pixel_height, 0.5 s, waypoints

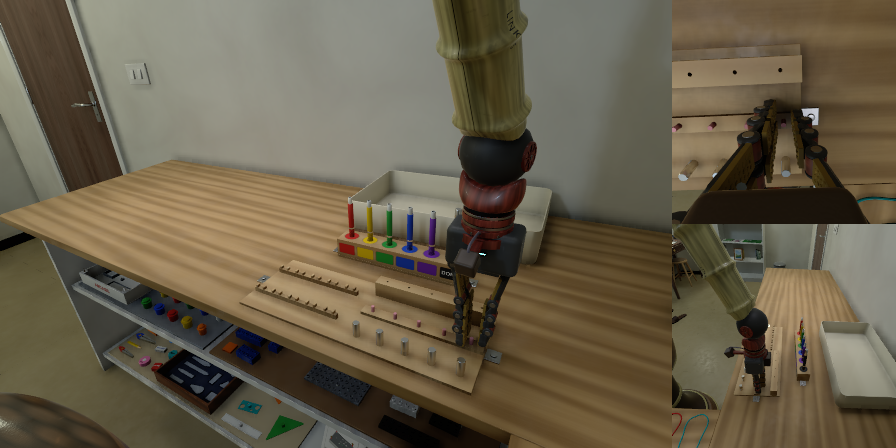R 183 408 441, 0 100 0, 85 0 -53, 16. Base. Camera 436, -3 44 90, 100 7 0

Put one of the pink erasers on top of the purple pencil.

R473329028501500499484 B500500500
